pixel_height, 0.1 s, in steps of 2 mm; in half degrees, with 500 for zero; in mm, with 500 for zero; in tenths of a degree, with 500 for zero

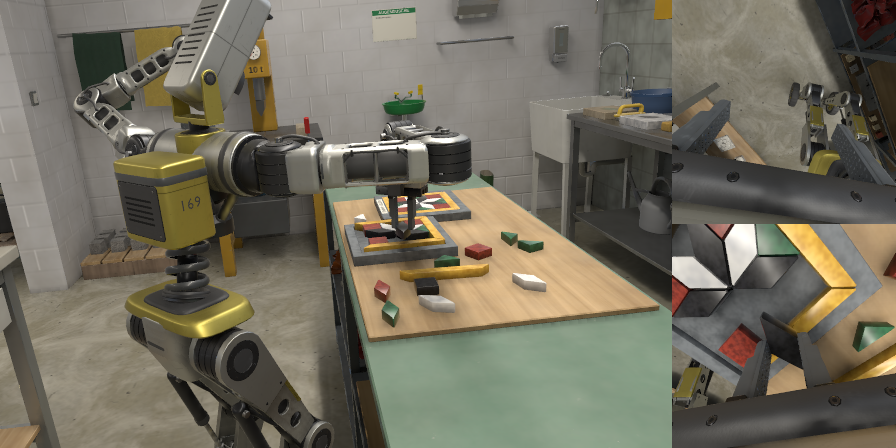R 124 417 1264, 0 100 0, 88 0 -48, 30. L -399 189 1569, 0 100 0, 77 0 -64, 110. Base. Camera 1368, -2 31 95, 100 8 0

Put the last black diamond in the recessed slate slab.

R394220474500518500491 L197125589 B500500500
